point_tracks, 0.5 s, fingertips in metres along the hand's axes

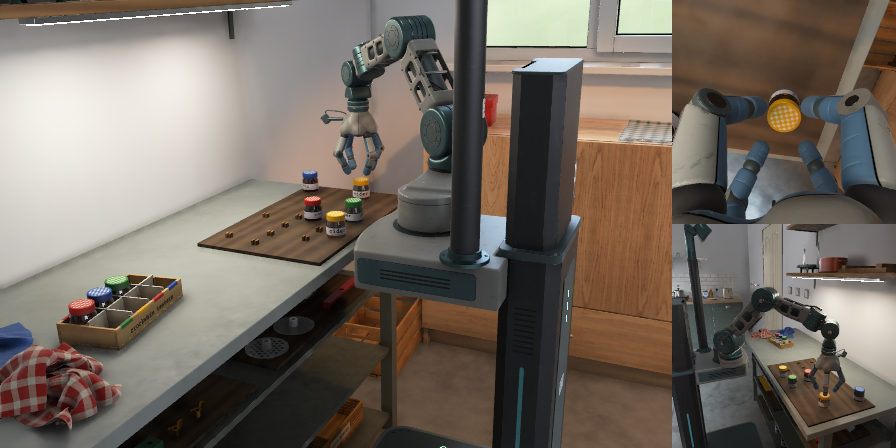R 67 -162 1995, 3 95 32, 88 -18 44, 56, tips 0 -38 157, 38 0 157, 0 38 158, -38 0 157. Base. Camera 592, -3 -95 -32
0: (357.7, 123.5, 1.956)
1: (346.9, 167.5, 1.978)
2: (370.3, 163.7, 2.011)
3 thumb: (0.000, -0.038, 0.157)
4 index: (0.038, 0.000, 0.157)
5 middle: (0.000, 0.038, 0.158)
6 ring: (-0.038, 0.000, 0.157)
base: (0.000, 0.000, 0.000)

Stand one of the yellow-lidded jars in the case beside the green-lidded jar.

0: (358.8, 129.8, 1.961)
1: (348.0, 173.6, 1.983)
2: (371.4, 169.7, 2.016)
5 middle: (0.000, 0.038, 0.157)
